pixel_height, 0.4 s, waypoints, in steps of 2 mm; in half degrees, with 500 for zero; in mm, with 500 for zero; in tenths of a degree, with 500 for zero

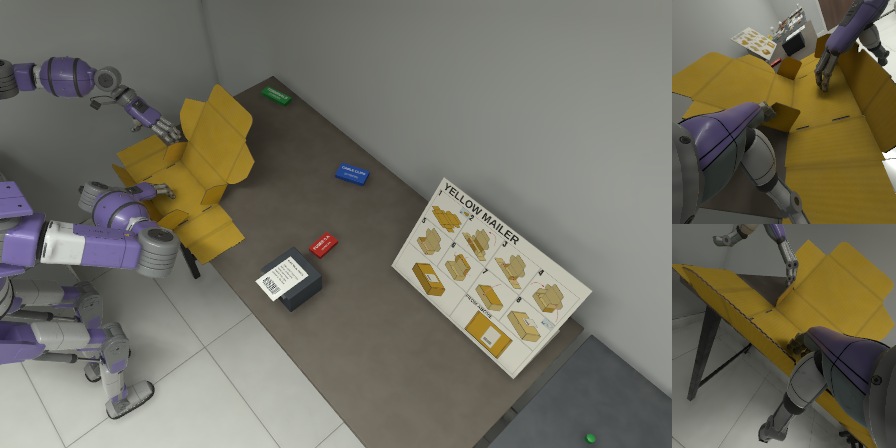R -556 1221 943, 7 99 8, 62 -11 78, 96, tips 15 -20 118, 21 114 119, 3 115 121, -13 115 117. L -577 1170 1179, 7 100 -4, -89 8 45, 96, tips 15 36 106, 21 -128 107, 4 -130 108, -13 -131 104. Base. Camera 2026, 0 81 59, 100 0 0

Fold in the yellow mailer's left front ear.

R149207402499500501500t500500500i500500500m499498500r500500500 L126136431499500500500t500500501i501498500m500500500 B500500500
